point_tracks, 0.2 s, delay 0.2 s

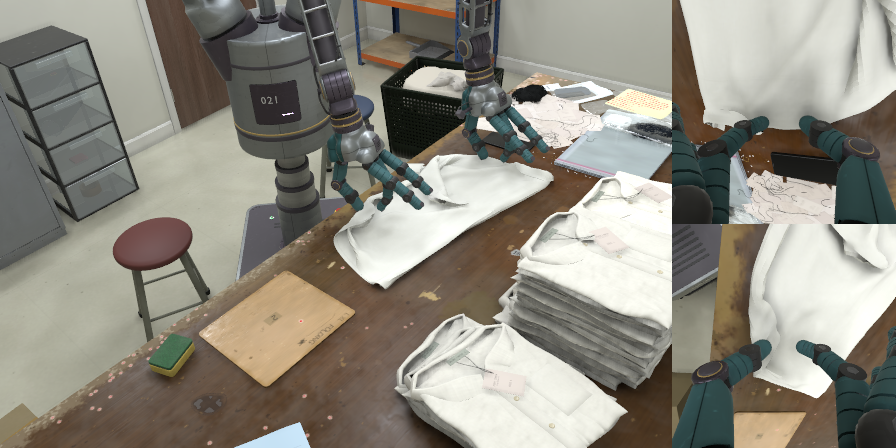R 93 -61 1759, 26 83 49, 87 2 -50, 42, tips 0 -37 232, 37 164 206, 0 34 235, -37 164 207. L 496 -224 1973, 27 87 42, -60 -19 78, 52, tips 0 41 232, 37 -164 206, 0 -39 234, -37 -164 207. Camera 1851, -10 -80 -60
0: (357.9, 163.7, 1.701)
1: (358.4, 201.2, 1.775)
2: (378.2, 201.3, 1.744)
3: (0.000, -0.037, 0.232)
4: (0.037, 0.164, 0.206)
5: (0.000, 0.034, 0.235)
6: (-0.037, 0.164, 0.207)
10: (486.0, 116.1, 1.923)
11: (483.3, 150.8, 2.001)
12: (501.5, 153.1, 1.945)
13: (0.000, 0.041, 0.232)
14: (0.037, -0.164, 0.206)
15: (0.000, -0.039, 0.234)
16: (-0.037, -0.164, 0.207)

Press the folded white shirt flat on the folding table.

0: (361.2, 163.7, 1.707)
1: (361.8, 200.7, 1.779)
2: (375.1, 200.3, 1.766)
3: (0.000, -0.029, 0.230)
4: (0.037, 0.159, 0.210)
5: (0.000, 0.022, 0.232)
6: (-0.037, 0.159, 0.211)
10: (485.8, 116.5, 1.924)
11: (483.1, 151.2, 2.003)
12: (501.7, 153.4, 1.945)
13: (0.000, 0.044, 0.233)
14: (0.037, -0.165, 0.207)
